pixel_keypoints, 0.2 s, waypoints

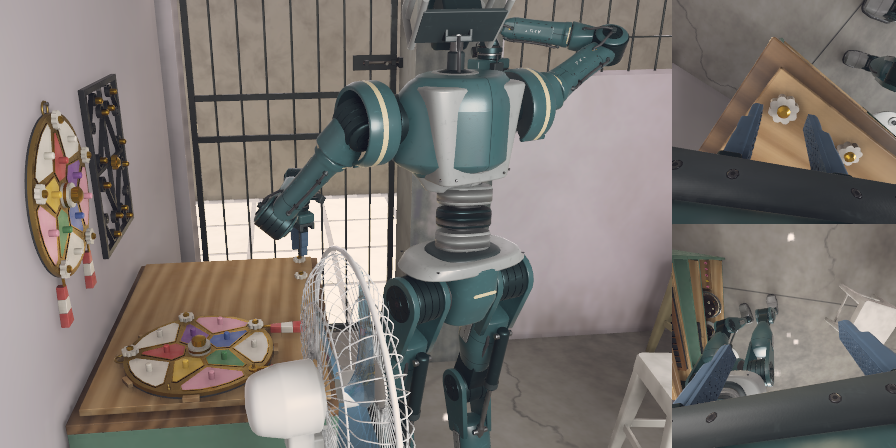R 418 -338 1772, 1 94 34, 89 -17 42, 110. L -106 71 1841, 1 94 35, 50 29 -82, 44. Base. Camera 753, -1 -94 -34

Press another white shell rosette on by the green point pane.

R651253500 L462484502468547502458536503 B500500500
